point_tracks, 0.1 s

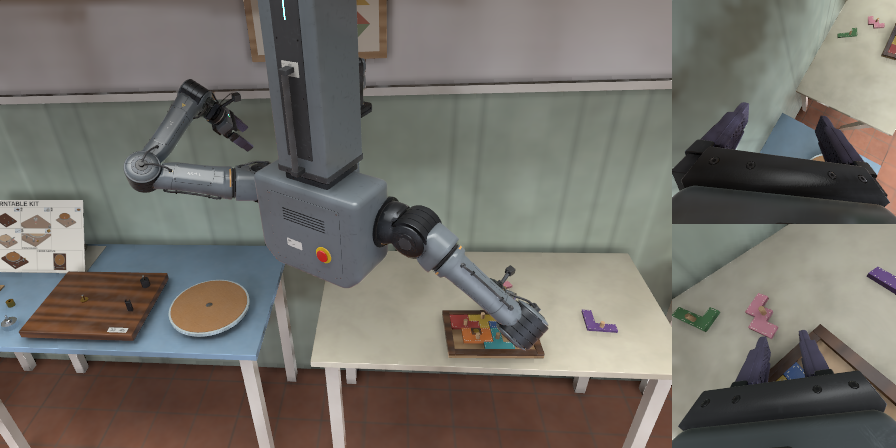R 581 249 1820, 50 18 84, 79 30 -54, 42. L -310 -298 1820, 56 40 73, 27 74 -62, 94. Base. Camera 1333, -6 -83 -55
0: (496.0, 293.1, 1.719)
1: (496.1, 292.3, 1.836)
2: (513.4, 299.0, 1.803)
10: (219.5, 117.0, 1.733)
11: (247.4, 146.9, 1.785)
12: (241.8, 125.7, 1.855)
base: (0.000, 0.000, 0.000)

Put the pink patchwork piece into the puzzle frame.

0: (491.7, 285.8, 1.747)
1: (496.6, 286.9, 1.859)
2: (512.3, 295.0, 1.820)
10: (219.4, 116.9, 1.733)
11: (247.3, 146.9, 1.785)
12: (241.8, 125.7, 1.855)
